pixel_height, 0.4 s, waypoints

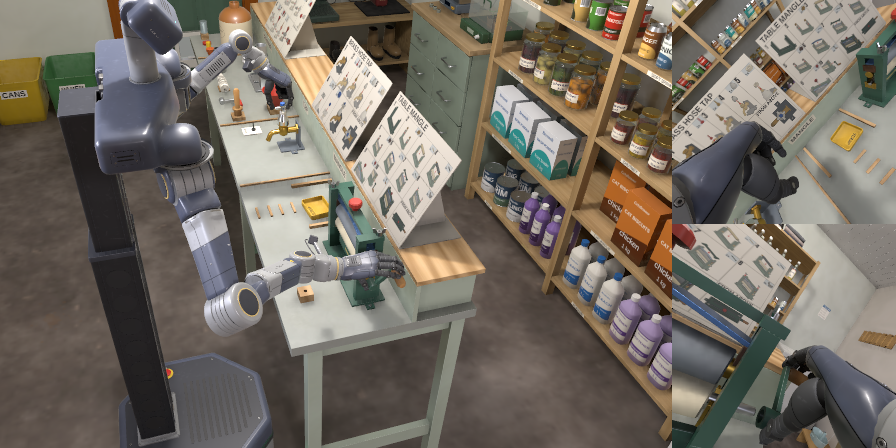R 147 1100 1212, 61 76 20, 77 -64 8, 91, tips 15 -9 124, 21 95 126, 4 100 125, -12 102 121, -27 94 107. L -162 921 1827, 0 100 0, -100 0 -4, 19, tips 16 -24 125, 14 -72 125, 6 -43 74, -10 -41 66, -21 -39 60. Base. Camera 1243, 1 61 79, 100 -2 0

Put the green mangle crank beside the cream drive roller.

R385279133500500500485t498537502i499482501m501486500r501494501l500500500 L279105323500500500499t500500500i499501500m500500500l499500500 B500500500
